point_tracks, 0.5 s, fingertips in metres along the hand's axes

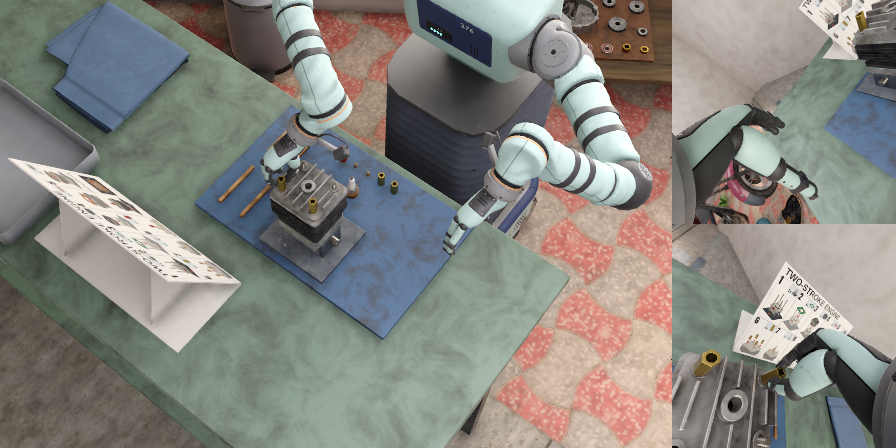R -103 -83 1733, -1 49 87, -93 32 -19, 5, tips 13 27 104, 13 52 105, 6 37 58. L 232 14 1626, 2 48 88, 75 -59 31, 81, tips 13 7 104, 17 -86 105, 3 -86 105. Base. Camera 1719, -2 -48 -87
0: (277.2, 142.9, 1.628)
1: (286.6, 176.9, 1.735)
2: (274.2, 181.0, 1.731)
3 thumb: (0.013, 0.027, 0.104)
4 index: (0.013, 0.052, 0.105)
5 middle: (0.006, 0.037, 0.058)
10: (474.1, 196.5, 1.521)
11: (486.1, 214.3, 1.641)
12: (445.9, 247.8, 1.610)
13 thumb: (0.013, 0.007, 0.104)
14 index: (0.017, -0.086, 0.105)
15 middle: (0.003, -0.086, 0.105)
base: (0.000, 0.000, 0.000)

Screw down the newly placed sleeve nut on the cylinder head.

0: (277.3, 142.8, 1.628)
1: (285.5, 177.2, 1.735)
2: (275.5, 180.5, 1.731)
3 thumb: (0.003, 0.032, 0.104)
4 index: (0.023, 0.047, 0.104)
5 middle: (0.006, 0.037, 0.057)
10: (474.1, 196.5, 1.521)
11: (486.0, 214.4, 1.641)
12: (446.0, 247.8, 1.610)
13 thumb: (0.013, 0.008, 0.104)
